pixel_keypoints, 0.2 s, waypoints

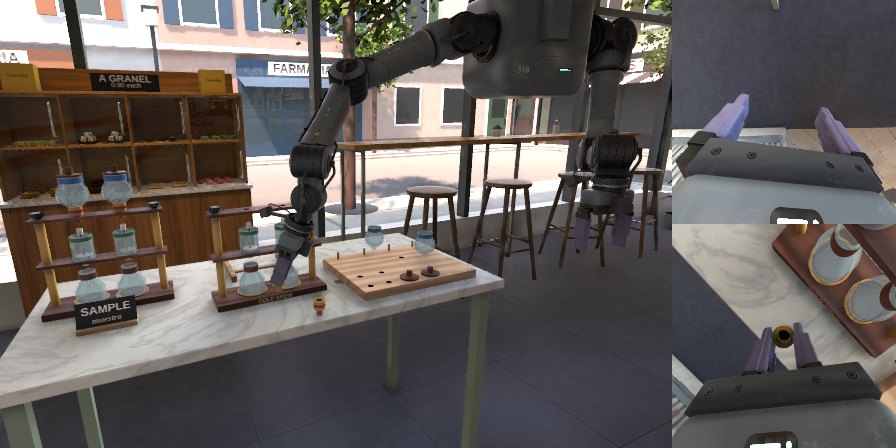R -135 125 942, -36 89 28, 15 -24 96, 28. L 606 43 904, 2 97 25, 98 -7 20, 94. Base. Camera 1181, -2 -97 -25

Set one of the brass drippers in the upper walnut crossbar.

R451477486433548494439540487 L769449500 B500500500
